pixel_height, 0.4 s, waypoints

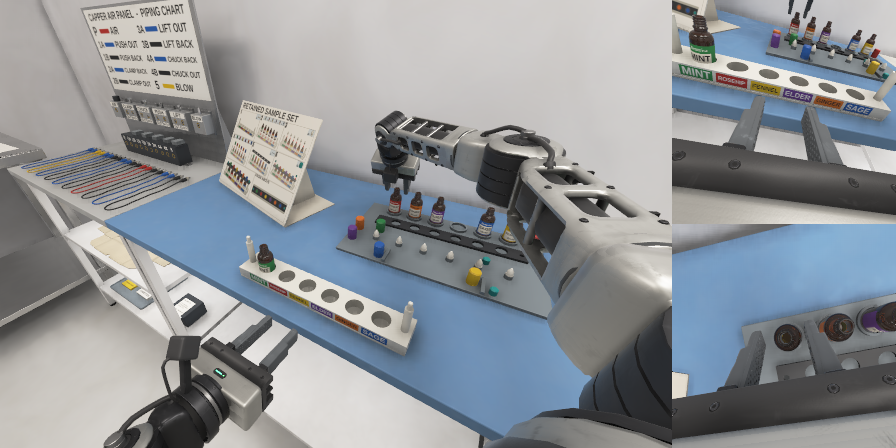R 172 331 692, 24 87 44, 88 0 -47, 43. L -92 376 264, 49 17 86, 87 0 -49, 41. Base. Camera 421, 0 55 84, 100 0 0

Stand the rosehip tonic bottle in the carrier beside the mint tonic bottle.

R395196059500500500500 L277331045 B500500500
